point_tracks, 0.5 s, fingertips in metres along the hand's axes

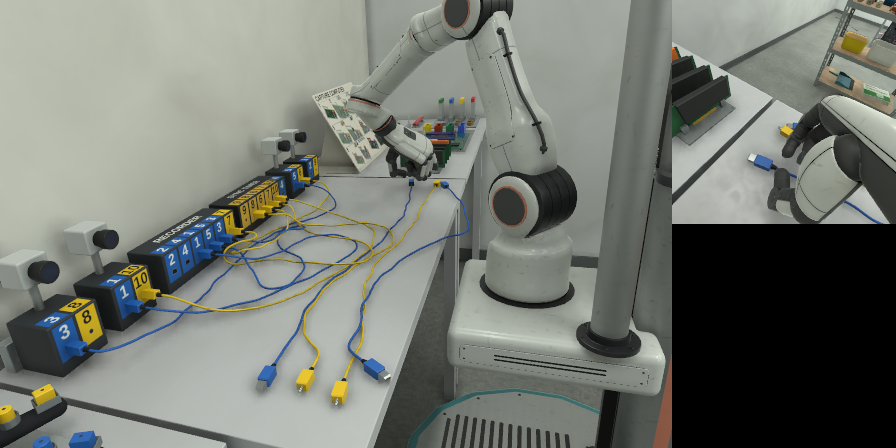R 217 -133 1409, 3 72 69, 99 6 -11, 7, tips 24 46 155, 25 88 157, 8 62 105, -14 57 94, -30 55 85. Base. Camera 429, -8 -93 -36
0: (412.7, 143.0, 1.326)
1: (404.7, 177.2, 1.410)
2: (414.1, 177.7, 1.407)
3 thumb: (0.024, 0.046, 0.155)
4 index: (0.025, 0.088, 0.157)
5 middle: (0.008, 0.062, 0.105)
6 ring: (-0.014, 0.057, 0.094)
7 little: (-0.030, 0.055, 0.085)
base: (0.000, 0.000, 0.000)

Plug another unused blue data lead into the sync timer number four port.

0: (413.7, 150.5, 1.358)
1: (405.7, 183.3, 1.442)
2: (415.0, 183.9, 1.439)
4 index: (0.026, 0.088, 0.157)
5 middle: (0.008, 0.062, 0.104)
7 little: (-0.030, 0.055, 0.084)
